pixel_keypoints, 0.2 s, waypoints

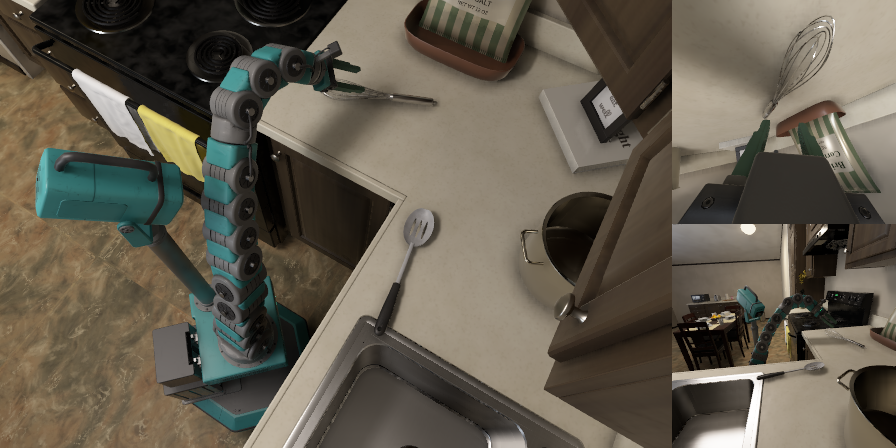R 51 -351 1183, 70 -6 71, -19 -98 10, 41. Camera 1961, 0 -41 -91

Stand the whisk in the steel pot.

R475267517516307510508254520
